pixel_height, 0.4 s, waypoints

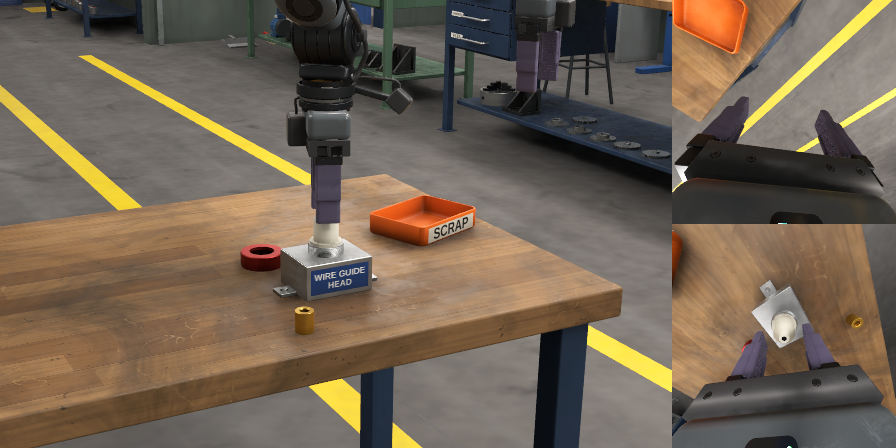R -12 387 1267, 0 100 0, 10 0 -99, 51. L 298 289 1597, 0 100 0, 46 0 89, 94. Base. Camera 491, 0 31 95, 100 0 0

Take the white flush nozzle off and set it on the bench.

R325226078500499500500 L537076202 B500500500
